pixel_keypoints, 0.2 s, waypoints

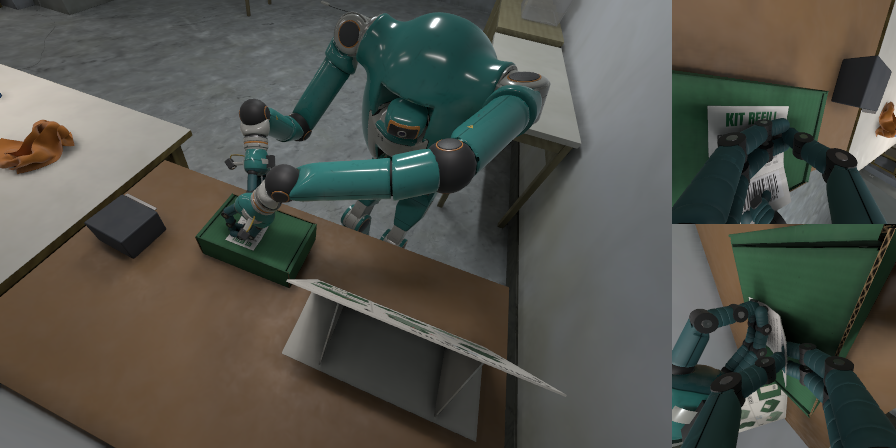R -195 -37 772, 2 100 7, 12 -7 99, 0, tips 0 -5 144, 12 6 146, -12 5 145. L -244 11 744, -62 38 69, -74 -56 -36, 0, tips 0 6 145, 12 -2 146, -12 -1 145. Base. Camera 702, 9 -61 -78

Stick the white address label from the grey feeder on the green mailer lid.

R420405500420477495425476504t500527482i500474485m500477486 L425479503399505502406512502t500498499i500501500m500499500 B500500500
